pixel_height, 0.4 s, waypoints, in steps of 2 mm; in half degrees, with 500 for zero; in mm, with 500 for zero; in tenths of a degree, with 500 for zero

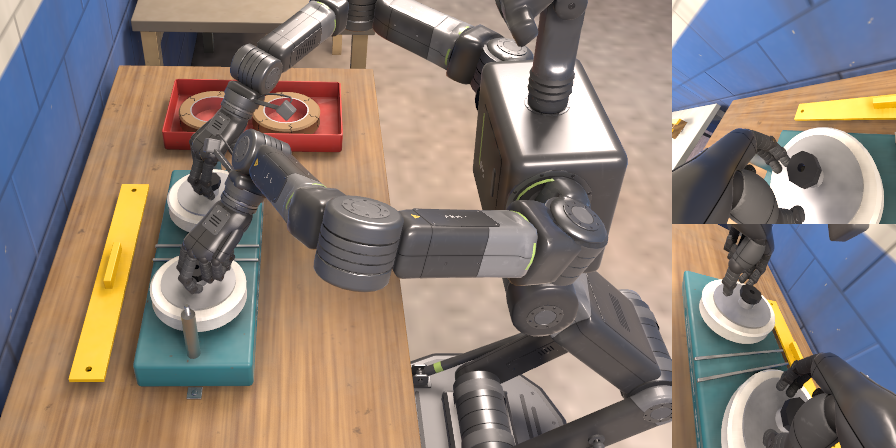R -180 906 1082, -1 100 0, -71 0 -70, 46, tips 15 16 124, 24 77 126, 6 77 125, -10 40 66, -21 39 59. L -173 907 856, 0 100 1, 71 0 71, 46, tips 15 -16 124, 24 -77 125, 6 -77 125, -10 -40 66, -21 -39 59. Base. Camera 1851, 2 68 73, 100 -4 0

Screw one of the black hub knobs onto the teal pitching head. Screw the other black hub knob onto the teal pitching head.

R208179471499500499499t500500500i499499500m500500500r500500500l500500499 L196267471499500499499t500500500i500500500m499500500r500500500l500500499 B500500500
